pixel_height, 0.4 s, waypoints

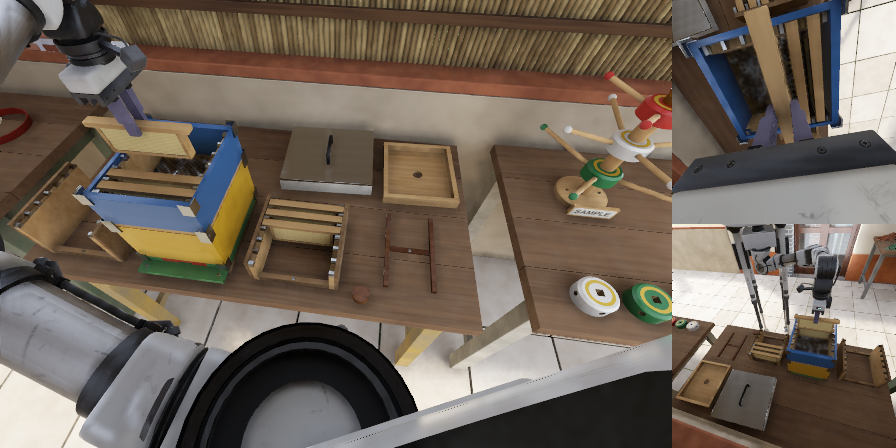R -366 343 469, 0 100 0, -13 0 -99, 19. Base. Head -15 54. Camera 710, 0 81 58, 100 0 0

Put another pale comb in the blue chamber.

R149144319501500504481
